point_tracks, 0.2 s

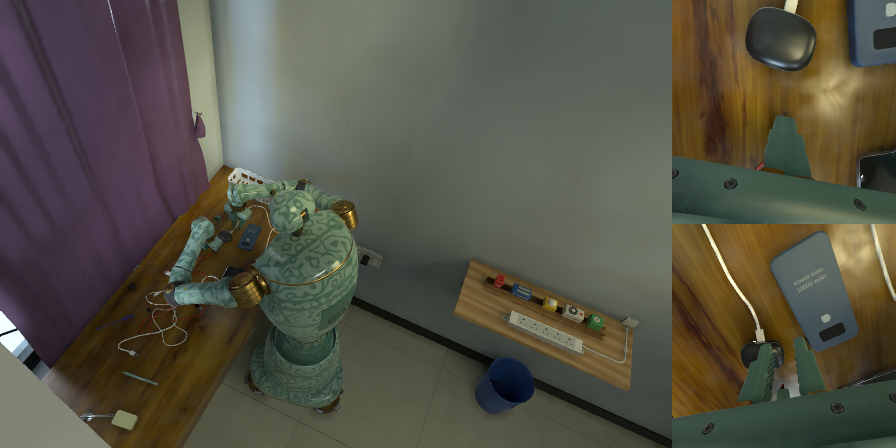R -434 7 2173, -17 65 75, 86 47 -22, 22. L -527 105 2152, 2 43 90, 80 53 -28, 0. Base. Camera 2120, 12 -59 -80
0: (237.2, 206.4, 2.084)
1: (232.9, 222.4, 2.178)
2: (240.5, 226.8, 2.169)
10: (207.5, 235.8, 2.043)
11: (216.2, 248.2, 2.149)
12: (212.9, 245.7, 2.154)
base: (0.000, 0.000, 0.000)

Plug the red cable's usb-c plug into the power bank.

0: (237.1, 206.4, 2.084)
1: (232.8, 222.4, 2.178)
2: (240.5, 226.8, 2.169)
10: (207.0, 235.6, 2.047)
11: (215.8, 248.0, 2.152)
12: (212.4, 245.5, 2.158)
